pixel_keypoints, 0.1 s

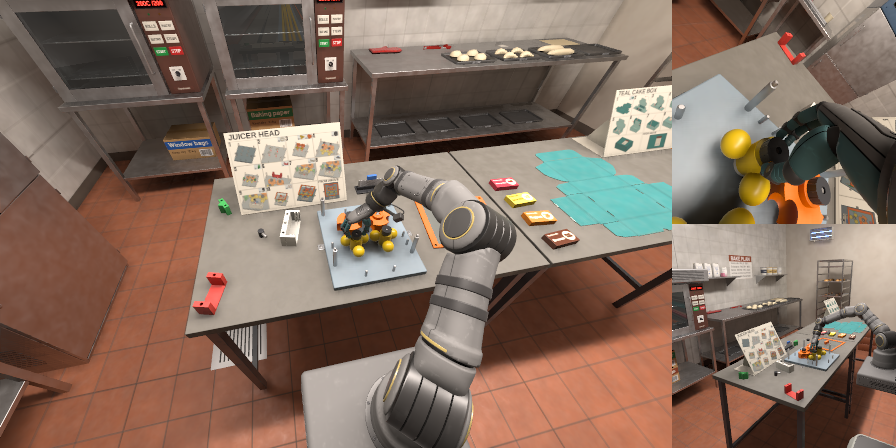R 64 30 816, 0 67 74, -99 10 -9, 34, tips 13 15 104, 18 62 105, 4 62 105. Base. Head -12 47. Camera 713, 0 -68 -73

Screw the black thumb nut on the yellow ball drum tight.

R522472502525508509515519491t500500500i500496500m500495499
